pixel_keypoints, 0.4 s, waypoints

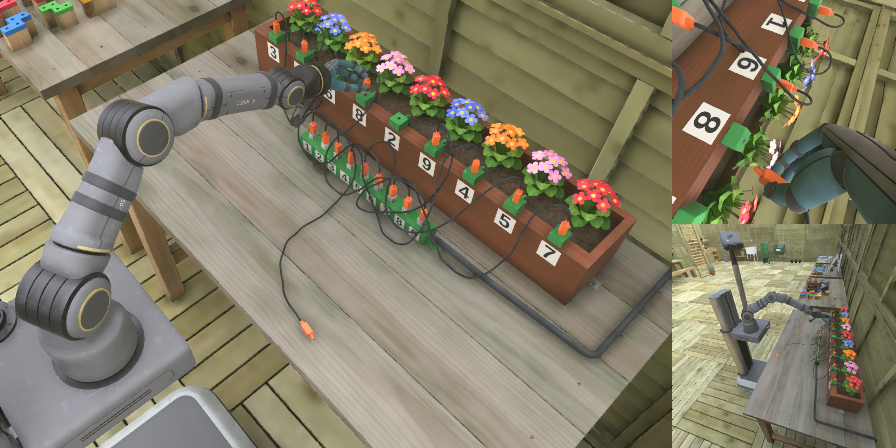R 56 -291 1259, 89 20 42, -8 -82 57, 8, tips 13 28 104, 18 48 105, 3 49 105. Base. Camera 1035, 0 -61 -79

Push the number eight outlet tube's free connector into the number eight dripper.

R473262533527280524526272520t501514495i499490496m500496498 B500500500
